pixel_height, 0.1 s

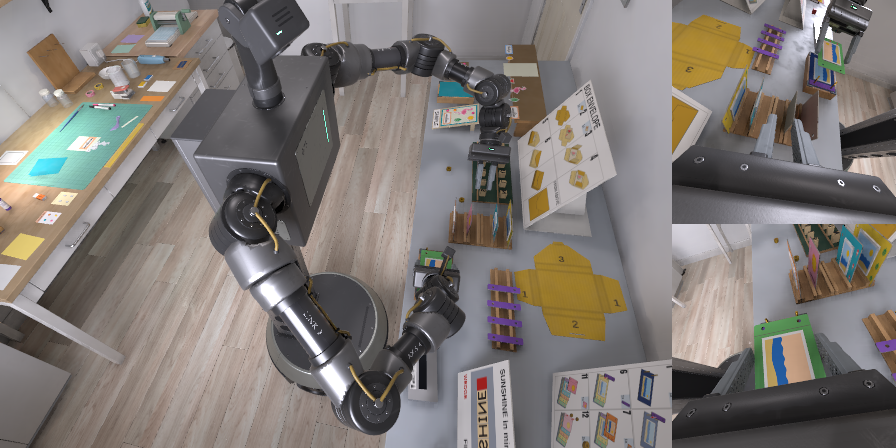R 169 928 546, 16 64 75, 98 0 -22, 85. L 346 879 788, -21 64 -74, -97 -9 21, 22. Base. Camera 1018, -9 79 61, 99 12 0

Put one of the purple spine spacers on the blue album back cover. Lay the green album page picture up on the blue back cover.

R435266089500501500495 L484182136498502490500 B500500500
